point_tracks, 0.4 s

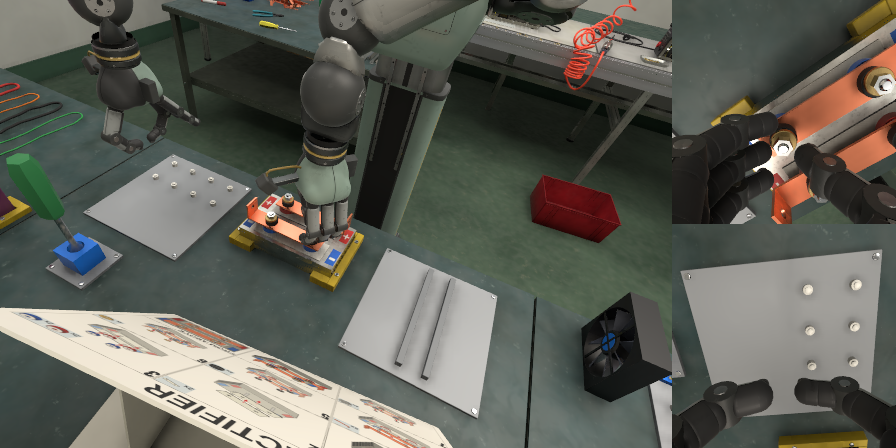R -343 -143 623, -13 69 71, 45 -60 66, 13, tips 0 -16 129, 23 102 129, 0 14 130, -23 101 130. L -37 3 576, -15 68 72, -42 -70 57, 15, tips 0 17 145, 23 -13 146, 0 -16 147, -23 -13 146. Base. Camera 517, 12 -69 -72
0: (124.8, 77.9, 0.537)
1: (137.7, 147.8, 0.612)
2: (152.5, 139.7, 0.633)
3: (0.000, -0.016, 0.129)
4: (0.023, 0.102, 0.129)
5: (0.000, 0.014, 0.130)
6: (-0.023, 0.101, 0.130)
10: (321.1, 167.8, 0.489)
11: (308.8, 217.4, 0.586)
12: (316.8, 232.3, 0.566)
13: (0.000, 0.017, 0.145)
14: (0.023, -0.013, 0.146)
15: (0.000, -0.016, 0.147)
16: (-0.023, -0.013, 0.146)
base: (0.000, 0.000, 0.000)

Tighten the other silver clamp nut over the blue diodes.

0: (124.6, 77.8, 0.538)
1: (137.5, 147.7, 0.613)
2: (152.2, 139.6, 0.634)
3: (0.000, -0.016, 0.128)
4: (0.023, 0.102, 0.130)
6: (-0.023, 0.102, 0.129)
10: (321.2, 166.1, 0.492)
11: (303.2, 222.0, 0.577)
12: (322.9, 226.4, 0.576)
13: (0.000, 0.016, 0.145)
14: (0.023, -0.015, 0.146)
16: (-0.023, -0.015, 0.146)
